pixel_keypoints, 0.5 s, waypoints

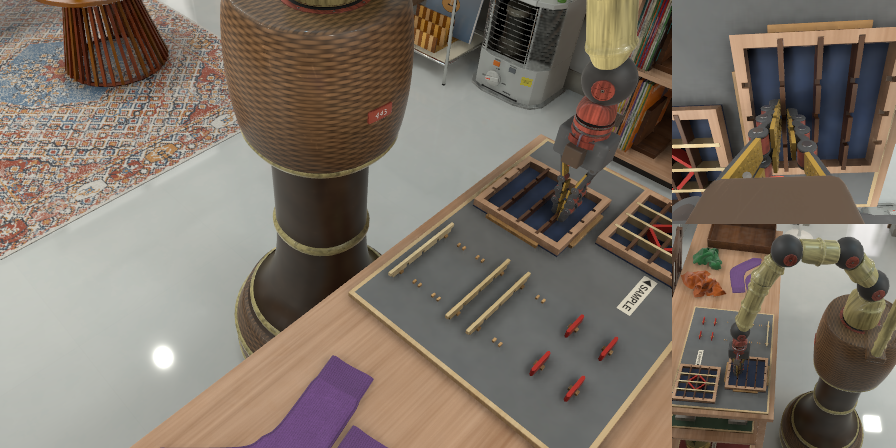R 431 -33 1155, 0 70 71, -69 -51 51, 8. Base. Camera 843, 0 -70 -71

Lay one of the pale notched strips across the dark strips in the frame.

R743391491733472490717459493 B500500500
